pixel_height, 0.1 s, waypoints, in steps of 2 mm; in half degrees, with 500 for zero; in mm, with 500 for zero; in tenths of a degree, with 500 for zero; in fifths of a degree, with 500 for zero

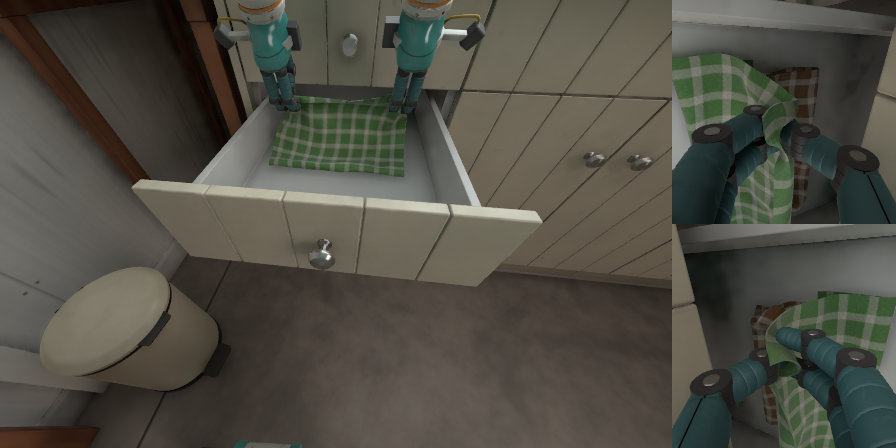R 117 164 441, 5 92 40, -9 40 -91, 0, tips 0 -2 145, 12 2 146, -12 0 147. L -88 170 466, 5 92 40, 12 -40 91, 0, tips 0 2 144, 12 -2 146, -12 -2 147. Base. Head 7 49. Camera 895, 0 75 66, 100 0 0

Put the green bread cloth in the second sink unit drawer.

R397103364501500499500t500530478i500476485m500474483 L291102360501500500500t500470478i500525484m500526484 B500500500 E501496
